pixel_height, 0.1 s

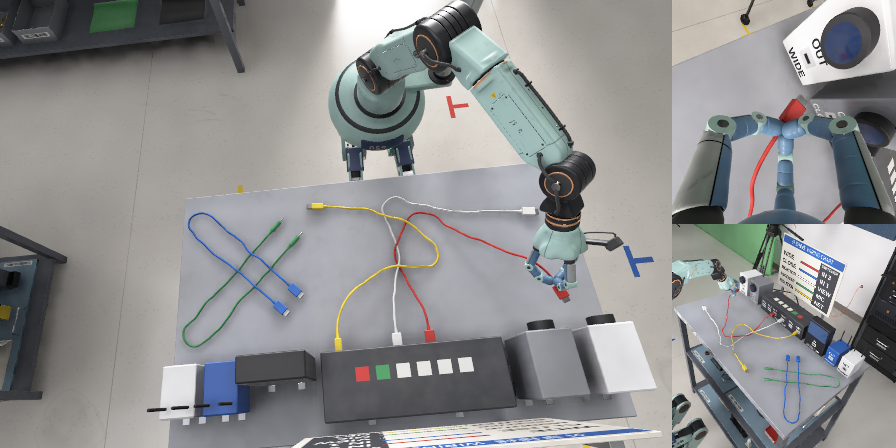R 405 880 220, 13 80 -59, -81 -26 -53, 1, tips 0 -10 132, 6 3 129, -8 7 132. Base. Camera 948, -6 92 39, 100 7 0

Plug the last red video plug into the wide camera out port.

R567288046492515497499t500506496i496498497m507493494 B500500500
